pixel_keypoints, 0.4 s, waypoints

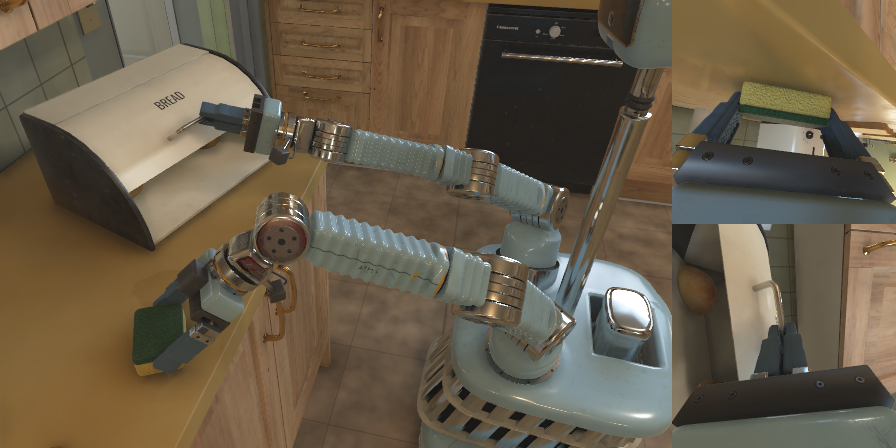R -225 -192 946, -96 -18 -21, 27 -62 -73, 8. L -229 146 734, -73 63 26, 25 61 -75, 94. Camera 1505, -1 -78 -62

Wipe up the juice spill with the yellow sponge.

R438357500370350507373318492 L390578500332709500330615500
